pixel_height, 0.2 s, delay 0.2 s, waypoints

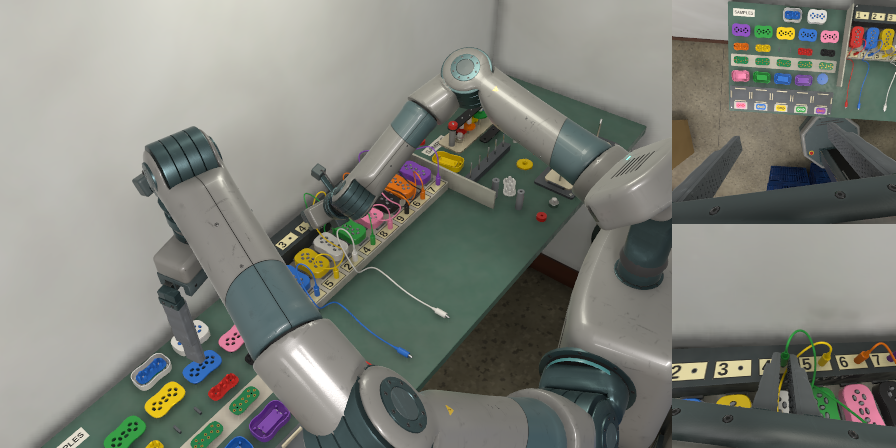R -139 1169 1214, -42 71 57, 80 -1 60, 11. L -197 742 588, 0 100 0, 48 0 88, 128. Base. Camera 1264, -5 70 71, 100 7 0

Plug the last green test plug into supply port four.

R310221074499500499489 L225312522500500500500 B501500500
